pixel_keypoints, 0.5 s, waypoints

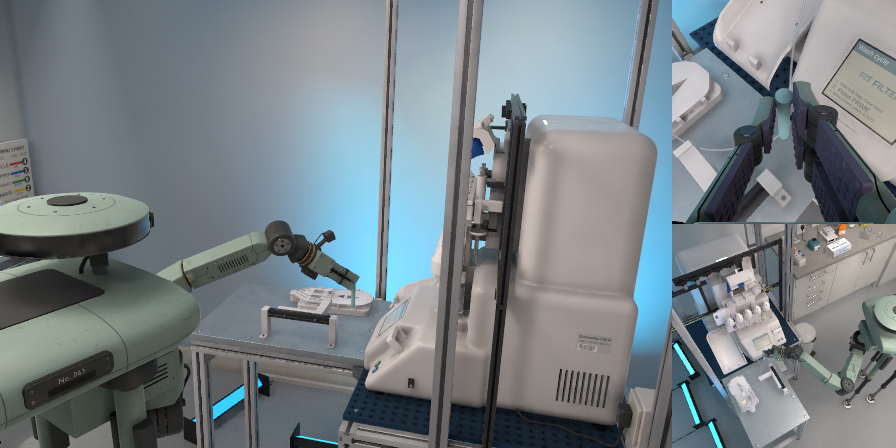R 33 150 1590, 71 47 53, 47 25 -85, 13. Base. Camera 785, 2 -96 -28

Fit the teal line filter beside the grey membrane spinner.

R506518453544558419544563421
